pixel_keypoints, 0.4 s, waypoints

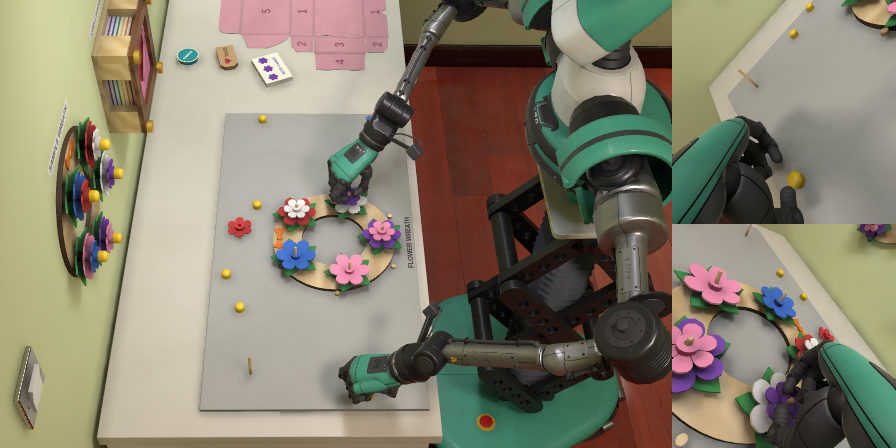R 26 -52 1926, -7 68 73, -82 37 -42, 4, tips 18 32 106, 18 58 108, 6 43 71, -10 41 63, -21 40 57. L 60 304 1649, -2 64 77, 97 20 -13, 16, tips 17 -25 106, 17 -68 108, 7 -44 74, -10 -41 66, -21 -39 59. Base. Camera 1491, 2 -64 -77

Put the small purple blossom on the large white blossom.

R516397496517454497506462496t500496500i500503500m500500499l500500500 L535695500542750500520742500t500500500i500500500m500500500r500500500l500500500 B500500500
